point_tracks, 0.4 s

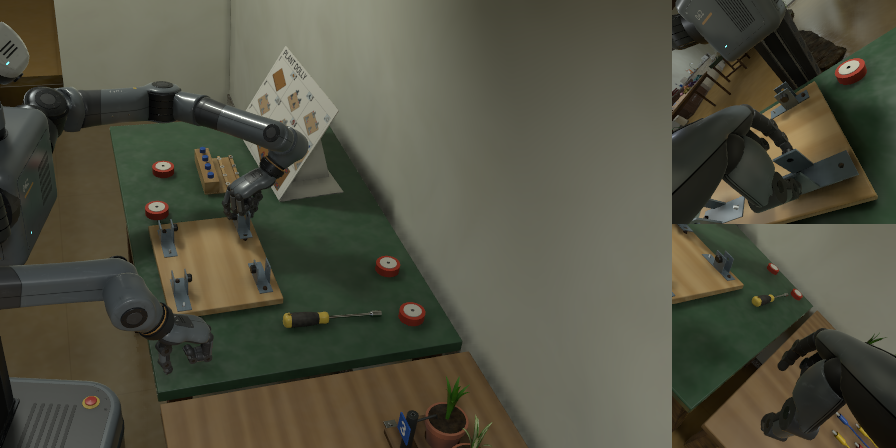R -275 253 1463, -9 81 58, 86 -24 46, 37, tips 17 9 123, 27 83 125, 6 44 75, -13 40 66. L -237 -24 1967, -16 82 55, 85 -18 50, 20, tips 16 -21 123, 26 -71 125, 6 -45 63, -14 -43 56. Base. Camera 2022, 9 -81 -58
0: (185.2, 311.2, 1.393)
1: (171.9, 364.5, 1.450)
2: (201.1, 354.7, 1.476)
3: (0.017, 0.009, 0.123)
4: (0.027, 0.083, 0.125)
5: (0.006, 0.044, 0.075)
6: (-0.013, 0.040, 0.066)
10: (244.5, 172.1, 1.901)
11: (247.3, 212.0, 1.977)
12: (232.6, 214.8, 1.956)
13: (0.016, -0.021, 0.123)
14: (0.026, -0.071, 0.125)
15: (0.006, -0.045, 0.063)
16: (-0.014, -0.043, 0.056)
base: (0.000, 0.000, 0.000)

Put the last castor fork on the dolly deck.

0: (185.2, 311.4, 1.393)
1: (171.8, 364.7, 1.449)
2: (201.1, 354.8, 1.476)
3: (0.017, 0.010, 0.123)
10: (243.8, 173.2, 1.902)
11: (244.0, 213.5, 1.974)
12: (234.9, 215.3, 1.962)
13: (0.025, -0.063, 0.106)
14: (0.022, -0.027, 0.102)
16: (-0.014, -0.043, 0.057)
